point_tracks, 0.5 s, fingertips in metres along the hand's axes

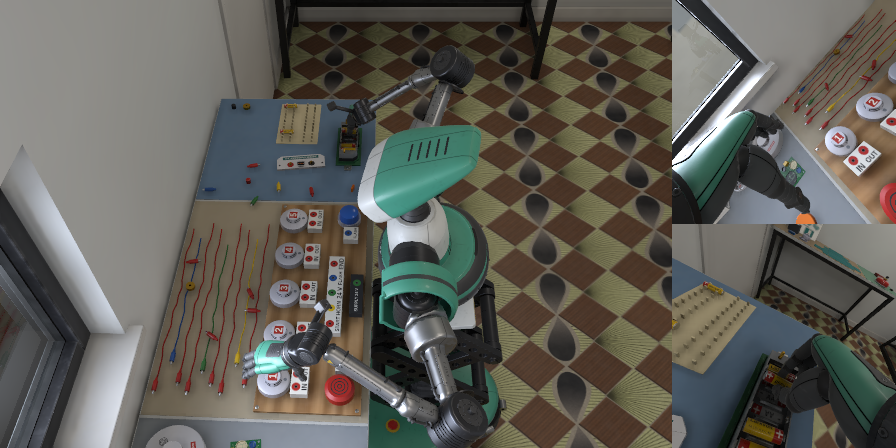R 46 -320 2236, -19 58 80, 9 -80 60, 3, tips 15 34 124, 16 59 125, 7 45 62, -10 42 56, -22 42 51. L -129 322 1456, 3 64 77, 95 22 -22, 96, tips 15 12 123, 21 -106 124, 4 -106 125, -13 -107 122, -28 -104 102. Base. Camera 1563, -4 -64 -77
0: (356.3, 103.2, 2.141)
1: (348.3, 131.1, 2.229)
2: (348.8, 126.3, 2.243)
3 thumb: (0.015, 0.034, 0.124)
4 index: (0.016, 0.059, 0.125)
5 middle: (0.007, 0.045, 0.062)
6 ring: (-0.010, 0.042, 0.056)
7 little: (-0.022, 0.042, 0.051)
10: (270.5, 341.5, 1.365)
11: (301.1, 376.0, 1.443)
12: (252.2, 362.1, 1.469)
13 thumb: (0.015, 0.012, 0.123)
14 index: (0.021, -0.106, 0.124)
15 middle: (0.004, -0.106, 0.125)
16 ring: (-0.013, -0.107, 0.122)
17 little: (-0.028, -0.104, 0.102)
base: (0.000, 0.000, 0.000)

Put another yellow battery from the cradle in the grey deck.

0: (352.2, 98.8, 2.134)
1: (348.2, 128.6, 2.220)
2: (348.8, 122.7, 2.237)
3 thumb: (0.015, 0.030, 0.124)
4 index: (0.015, 0.063, 0.125)
5 middle: (0.007, 0.045, 0.064)
6 ring: (-0.010, 0.041, 0.058)
7 little: (-0.021, 0.041, 0.052)
